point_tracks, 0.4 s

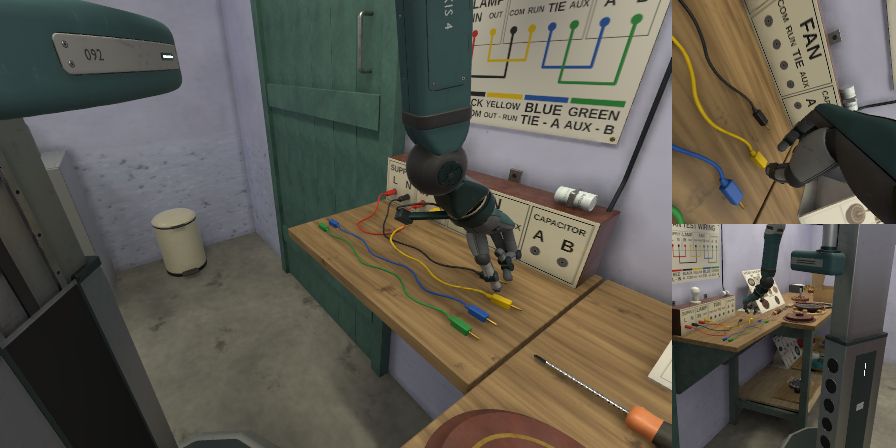R 267 87 517, 30 95 13, 76 -31 58, 11, tips 16 28 124, 15 66 125, 6 43 74. Base. Camera 368, -2 -89 -45
0: (483.0, 205.8, 0.502)
1: (496.2, 280.8, 0.508)
2: (505.1, 272.9, 0.526)
3: (0.016, 0.028, 0.124)
4: (0.015, 0.066, 0.125)
5: (0.006, 0.043, 0.074)
base: (0.000, 0.000, 0.000)

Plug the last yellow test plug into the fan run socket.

0: (480.0, 222.8, 0.516)
1: (493.0, 295.7, 0.522)
2: (501.7, 287.5, 0.540)
